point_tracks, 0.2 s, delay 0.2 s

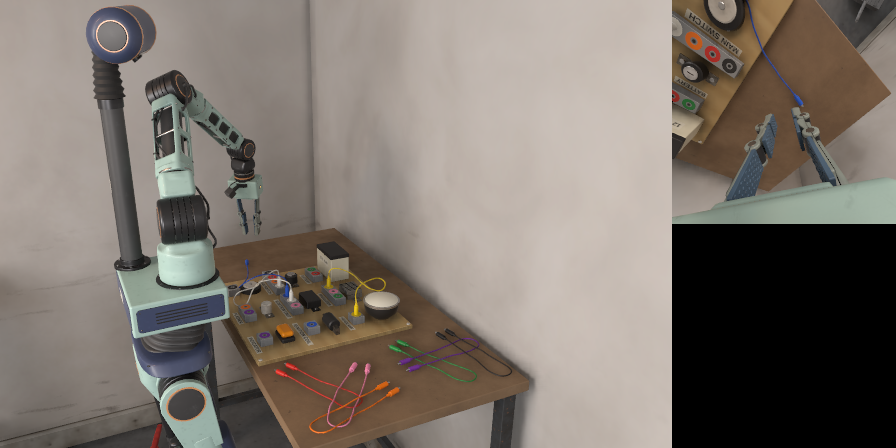R -277 13 2058, 4 87 49, -98 -7 20, 28. Base. Camera 873, -1 -94 -35
0: (245.9, 194.1, 1.999)
1: (257.0, 227.5, 2.054)
2: (243.0, 226.4, 2.063)
base: (0.000, 0.000, 0.000)

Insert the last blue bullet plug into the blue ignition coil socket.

0: (242.0, 214.1, 2.030)
1: (252.6, 241.2, 2.111)
2: (238.2, 241.3, 2.110)
